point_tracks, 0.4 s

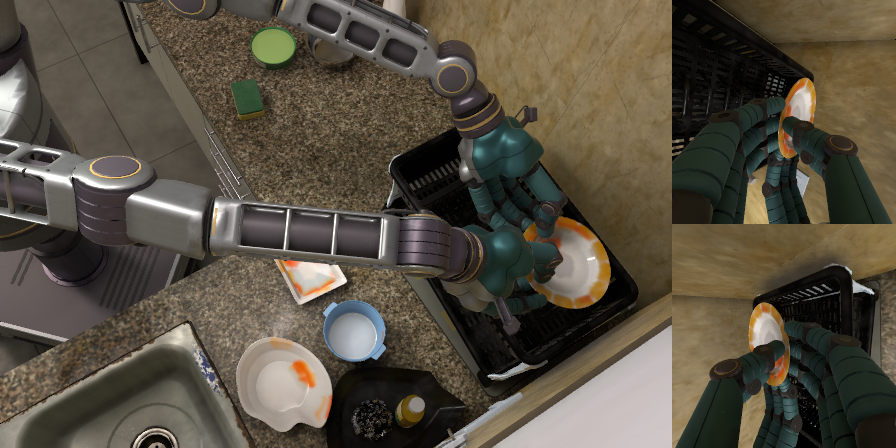R 355 97 1207, 67 19 72, -69 52 51, 0, tips 0 -12 231, 37 12 235, 0 12 235, -37 8 234. L 375 3 1249, 53 74 41, 56 6 -83, 0, tips 0 11 231, 37 -10 234, 0 -13 235, -37 -12 234. Camera 1459, 5 -39 -92
0: (499.8, 267.3, 1.120)
1: (537.5, 274.1, 1.201)
2: (528.2, 279.4, 1.212)
3: (0.000, -0.012, 0.231)
4: (0.037, 0.012, 0.235)
5: (0.000, 0.012, 0.235)
6: (-0.037, 0.008, 0.234)
10: (509.7, 174.8, 1.200)
11: (541.3, 224.9, 1.241)
12: (532.6, 224.2, 1.257)
13: (0.000, 0.011, 0.231)
14: (0.037, -0.010, 0.234)
15: (0.000, -0.013, 0.235)
16: (-0.037, -0.012, 0.234)

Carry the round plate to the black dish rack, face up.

0: (491.3, 271.5, 1.149)
1: (528.1, 274.7, 1.232)
2: (518.9, 279.3, 1.243)
3: (0.000, 0.007, 0.222)
4: (0.037, -0.001, 0.228)
5: (0.000, -0.001, 0.230)
6: (-0.037, 0.002, 0.231)
10: (501.4, 177.0, 1.208)
11: (531.5, 223.6, 1.260)
12: (522.9, 222.2, 1.276)
13: (0.000, -0.012, 0.220)
14: (0.037, 0.004, 0.228)
15: (0.000, 0.003, 0.228)
16: (-0.037, 0.003, 0.227)
